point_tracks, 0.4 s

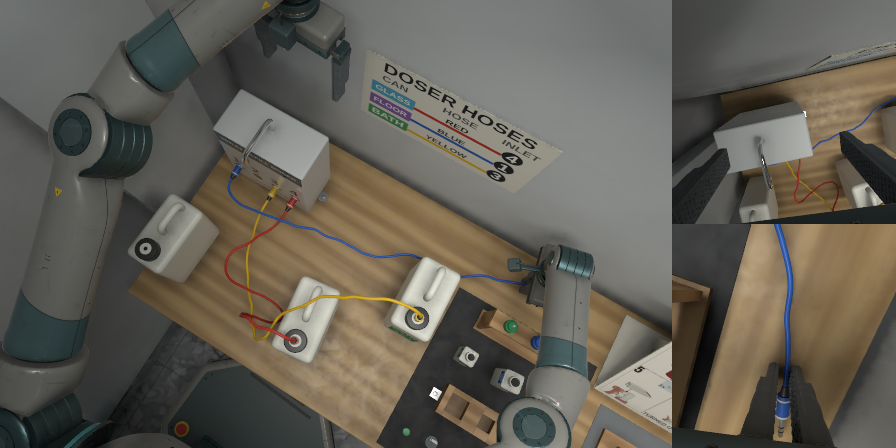R 455 149 1187, 6 26 96, 34 -91 23, 13. L -53 -254 821, 0 24 97, 82 56 -13, 128. Camera 2000, 0 -24 -97
0: (542.9, 277.4, 1.071)
1: (523.8, 292.0, 1.183)
2: (527.3, 278.8, 1.191)
10: (297.7, 23.4, 0.704)
11: (339.6, 92.5, 0.811)
12: (266.9, 46.2, 0.831)

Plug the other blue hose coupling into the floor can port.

0: (544.0, 277.8, 1.070)
1: (525.1, 292.3, 1.182)
2: (528.6, 279.1, 1.190)
10: (297.5, 23.5, 0.704)
11: (339.4, 92.5, 0.811)
12: (266.7, 46.2, 0.831)
